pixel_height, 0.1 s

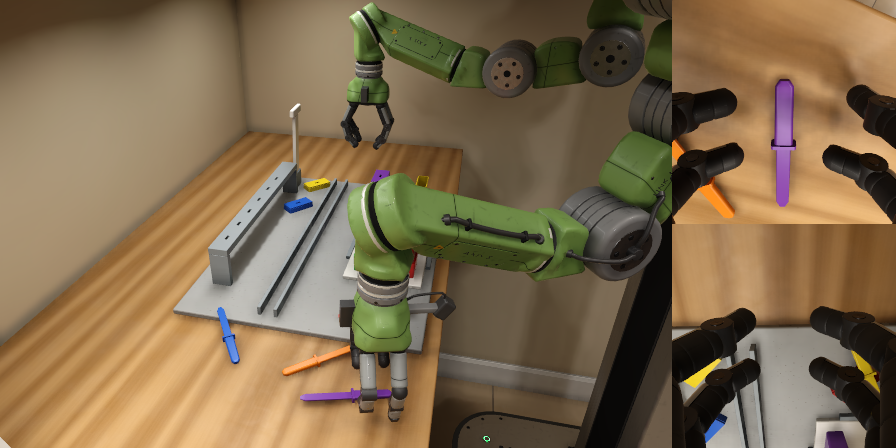R 71 441 1185, 0 100 0, 97 0 -24, 32, tips 18 -24 147, 18 24 146, -18 24 147, -18 -24 147. L 48 526 508, -3 100 0, 8 0 -100, 64, tips 19 45 146, 18 -35 136, -18 -33 135, -18 33 135. Base. Camera 549, 0 49 87, 100 0 0

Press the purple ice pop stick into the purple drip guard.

R366139108500500500501t500500500i500500500m500500500r500500500 L371390012500499500484t500491491i500510495m500510496r500490496 B500500500
